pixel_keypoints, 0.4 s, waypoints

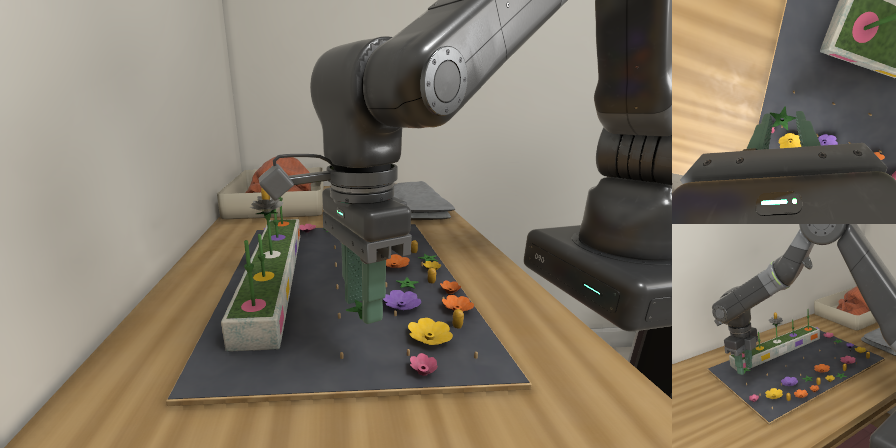R 30 86 403, 3 95 32, -39 -29 87, 34. Camera 309, -3 -95 -33

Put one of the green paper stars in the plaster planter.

R423330555441497562424482537
